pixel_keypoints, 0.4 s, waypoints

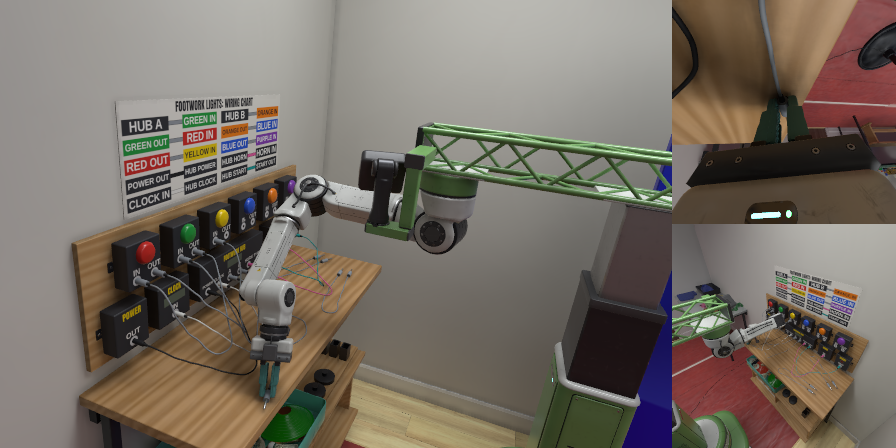R -162 396 1058, -9 99 -10, 100 9 0, 14. Base. Camera 753, 9 -94 -33

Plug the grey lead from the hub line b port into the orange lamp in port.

R437666498427741498436743498 B500500500
